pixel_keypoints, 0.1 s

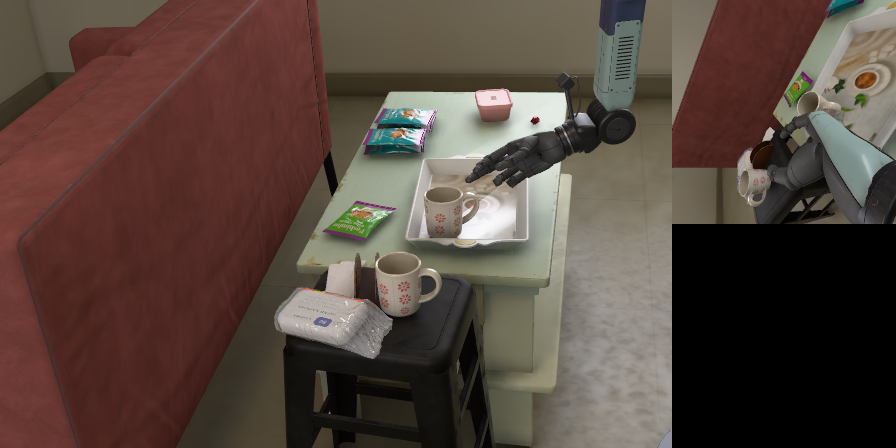R 292 -102 1713, -75 48 -45, -48 6 87, 69, tips 19 20 125, 21 84 126, 4 124 122, -12 49 118, -19 39 93. Camera 1409, -9 -87 -48

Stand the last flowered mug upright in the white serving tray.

R702395456665437462640440463t500500500i500500500m500500500r500500500l500500500
